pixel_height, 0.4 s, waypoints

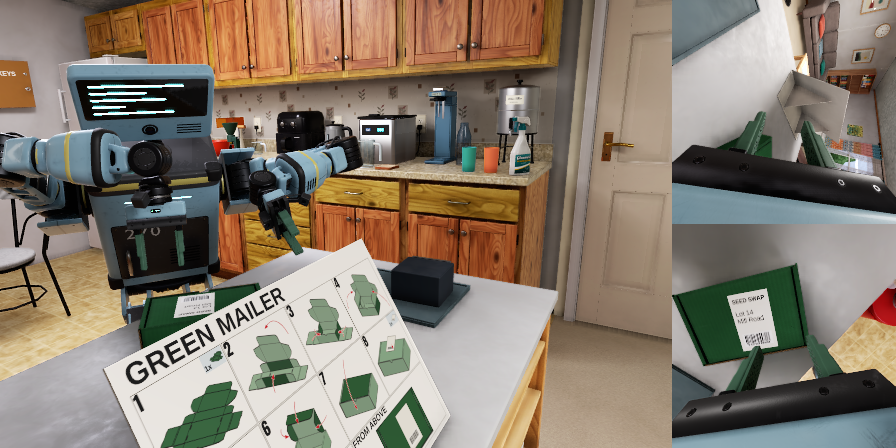R -366 302 899, 4 99 -14, -95 -1 -30, 60. L -100 292 988, 44 44 -78, -6 -86 -51, 50. Base. Camera 469, -1 25 97, 100 3 0

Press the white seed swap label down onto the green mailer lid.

R120250200497500499500 L294239177 B500500500
